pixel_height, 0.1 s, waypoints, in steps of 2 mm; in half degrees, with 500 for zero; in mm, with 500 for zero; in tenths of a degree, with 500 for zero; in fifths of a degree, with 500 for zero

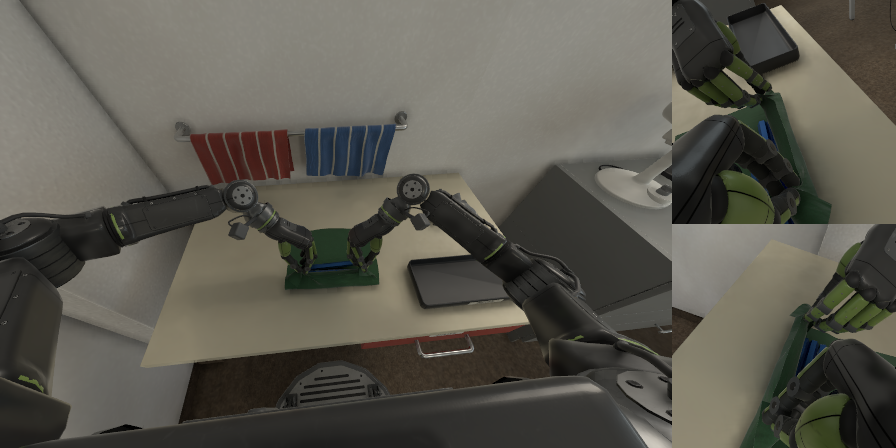R 70 506 278, 2 93 -37, -100 0 -5, 0, tips 13 45 123, 23 45 124, 3 52 126, -13 47 122, -28 49 109. L -89 503 270, 4 93 -36, -99 0 -11, 0, tips 16 -45 121, 21 -58 126, 4 -56 125, -13 -50 122, -28 -52 109. Base. Head -6 50. Camera 1357, 0 77 64, 100 0 0

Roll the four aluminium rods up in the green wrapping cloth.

R363265425500500501501t504517493i496491495m501492496r500500500l500500500 L299267426499500500500t501488495i499513495m500506497r500499500l500500500 E500500
